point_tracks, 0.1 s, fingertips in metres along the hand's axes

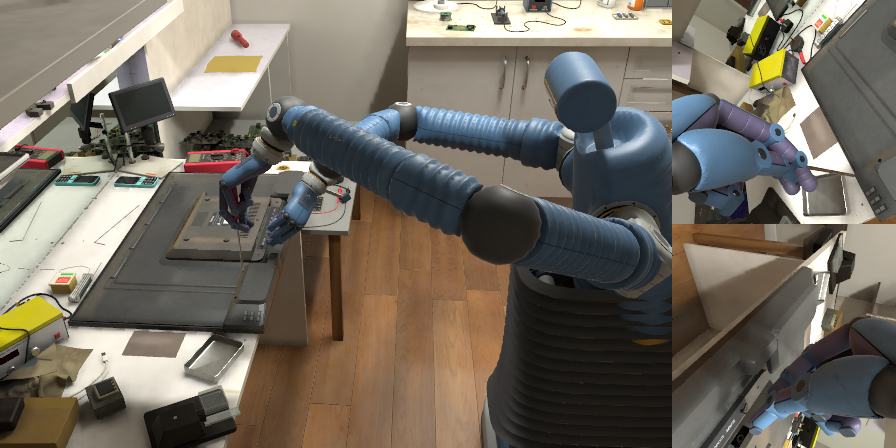R -154 28 1637, -70 51 51, -11 62 -78, 4, tips 17 28 144, 15 59 142, 6 35 82, -9 31 70. L -177 0 1366, 5 92 38, 100 -7 4, 0, tips 17 -51 142, 24 -37 140, 6 -46 142, -9 -36 58. Camera 952, -3 -85 -52
0: (304.5, 208.7, 1.577)
1: (272.1, 231.6, 1.647)
2: (270.2, 237.8, 1.628)
3 thumb: (0.017, 0.028, 0.144)
4 index: (0.015, 0.059, 0.142)
5 middle: (0.006, 0.035, 0.082)
6 ring: (-0.009, 0.031, 0.070)
10: (240.7, 166.0, 1.321)
11: (252.0, 222.5, 1.367)
12: (242.0, 223.3, 1.366)
13 thumb: (0.017, -0.051, 0.142)
14 index: (0.024, -0.037, 0.140)
15 middle: (0.006, -0.046, 0.142)
16 ring: (-0.009, -0.036, 0.058)

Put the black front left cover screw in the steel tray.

0: (297.1, 204.4, 1.571)
1: (269.4, 231.0, 1.646)
2: (267.7, 237.4, 1.627)
3 thumb: (0.015, 0.023, 0.143)
4 index: (0.015, 0.060, 0.142)
5 middle: (0.006, 0.034, 0.083)
10: (240.5, 166.1, 1.321)
11: (251.8, 222.6, 1.367)
12: (241.8, 223.3, 1.366)
13 thumb: (0.014, -0.074, 0.134)
14 index: (0.018, -0.027, 0.134)
15 middle: (0.004, -0.025, 0.131)
